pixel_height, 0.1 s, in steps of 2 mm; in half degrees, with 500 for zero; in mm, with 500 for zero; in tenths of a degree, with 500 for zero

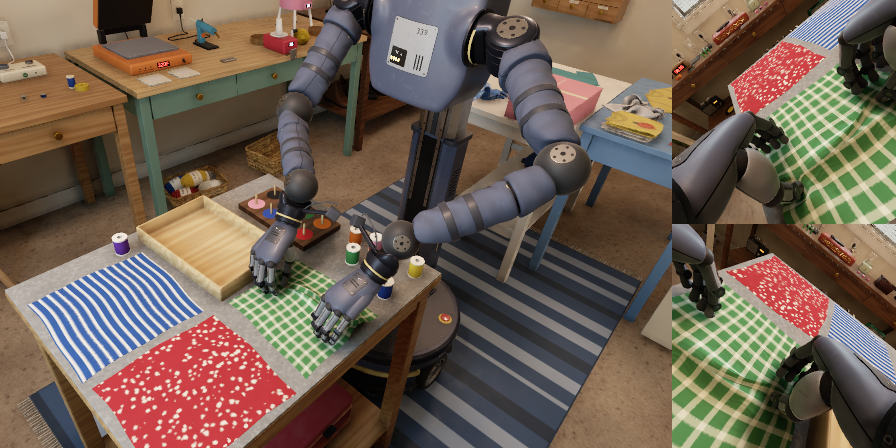R -72 730 758, 8 99 -10, -60 -3 -80, 20, tips 15 30 124, 21 64 125, 4 66 125, -12 60 122, -28 62 109. L 47 725 658, -10 99 7, 80 4 60, 54, tips 15 -12 124, 21 -81 126, 4 -82 125, -12 -82 121, -28 -84 110. Base. Camera 1525, 4 59 81, 100 -7 0

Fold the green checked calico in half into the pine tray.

R278285397500500500499t500500500i500500500m500498500r500500500l500500500 L332321400500500500502t500502500i500498500m500498500r500498500l501498500 B500500500
